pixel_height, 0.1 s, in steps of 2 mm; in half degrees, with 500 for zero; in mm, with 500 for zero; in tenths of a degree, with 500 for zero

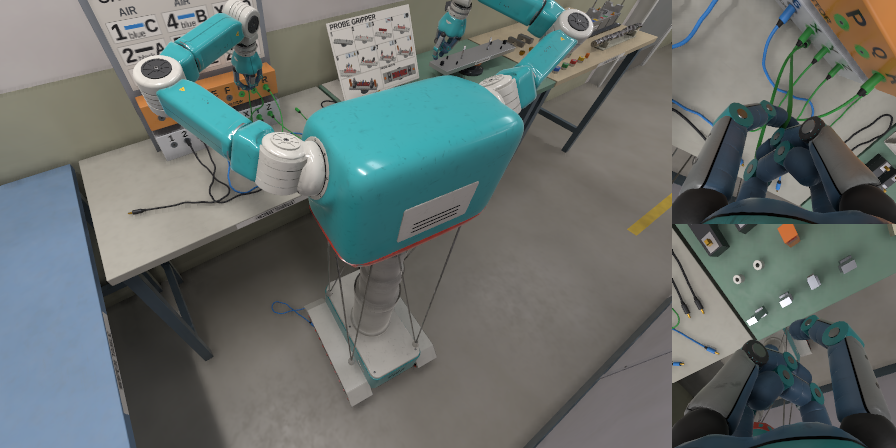R 347 479 1102, -15 98 14, 71 20 -67, 0, tips 0 18 95, 15 0 123, 0 -16 67, -15 0 123. L -260 520 953, -14 97 21, -52 -25 82, 0, tips 0 -18 96, 5 0 118, 0 16 67, -4 0 118. Base. Camera 1597, 1 78 62, 100 -1 0

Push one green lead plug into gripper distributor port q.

R438054559t500505489i500500500m500500508r500500500 L251090535501502501500t500494489i489500493m500501509r511500493 B500500500
